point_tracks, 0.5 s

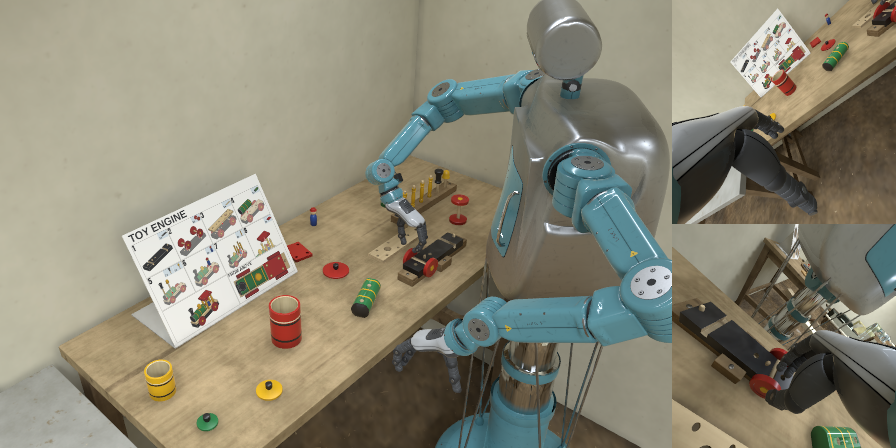R 210 55 1818, 2 85 52, 72 35 -60, 31, tips 15 24 124, 21 70 125, 4 70 125. L 180 292 1260, 0 85 53, 83 29 -47, 96, tips 15 12 123, 21 -106 124, 4 -106 125. Base. Camera 1092, -1 -85 -53
0: (411.5, 205.6, 1.756)
1: (402.5, 239.4, 1.833)
2: (417.0, 246.1, 1.803)
3: (0.015, 0.024, 0.124)
4: (0.021, 0.070, 0.125)
5: (0.004, 0.070, 0.125)
10: (432.5, 326.3, 1.196)
11: (455.2, 385.6, 1.233)
12: (401.5, 361.6, 1.287)
13: (0.015, 0.012, 0.123)
14: (0.021, -0.106, 0.124)
15: (0.004, -0.106, 0.125)
base: (0.000, 0.000, 0.000)

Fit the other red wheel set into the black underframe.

0: (417.2, 193.2, 1.796)
1: (399.0, 218.3, 1.889)
2: (412.1, 229.1, 1.867)
3: (0.016, 0.023, 0.124)
10: (432.6, 326.3, 1.196)
11: (455.3, 385.6, 1.233)
12: (401.6, 361.6, 1.287)
